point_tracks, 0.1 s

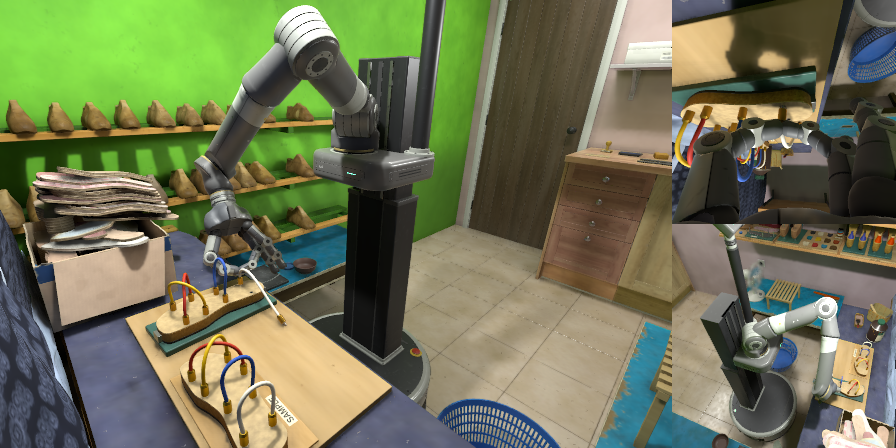R -231 117 839, 28 94 -19, 86 -16 49, 0, tips 0 -13 159, 30 94 177, 0 6 162, -30 95 176. Base. Camera 498, 3 -93 -36
0: (228.2, 224.8, 0.862)
1: (235.3, 272.5, 0.834)
2: (243.5, 270.6, 0.844)
3: (0.000, -0.013, 0.159)
4: (0.030, 0.094, 0.177)
5: (0.000, 0.006, 0.162)
6: (-0.030, 0.095, 0.176)
base: (0.000, 0.000, 0.000)

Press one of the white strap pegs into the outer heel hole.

0: (228.6, 227.6, 0.866)
1: (235.8, 275.1, 0.839)
2: (244.0, 273.2, 0.849)
3: (0.000, 0.003, 0.148)
5: (0.000, -0.018, 0.145)
6: (-0.030, 0.095, 0.177)
